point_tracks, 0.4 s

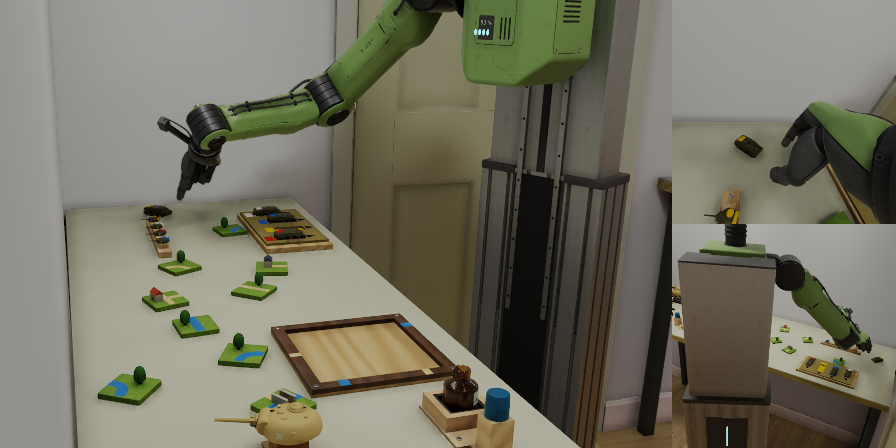R -317 -74 1681, -41 81 42, 15 -39 91, 22, tips 15 21 125, 15 72 126, 6 44 74, -10 40 66. Base. Camera 463, 3 -96 -27
0: (203.6, 139.3, 1.631)
1: (181.0, 191.6, 1.662)
2: (187.5, 184.6, 1.700)
3: (0.015, 0.021, 0.125)
4: (0.015, 0.072, 0.126)
5: (0.006, 0.044, 0.074)
6: (-0.010, 0.040, 0.066)
base: (0.000, 0.000, 0.000)

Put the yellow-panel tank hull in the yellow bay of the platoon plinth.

0: (172.5, 135.6, 1.659)
1: (151.7, 187.3, 1.691)
2: (162.4, 182.2, 1.728)
4: (0.015, 0.072, 0.125)
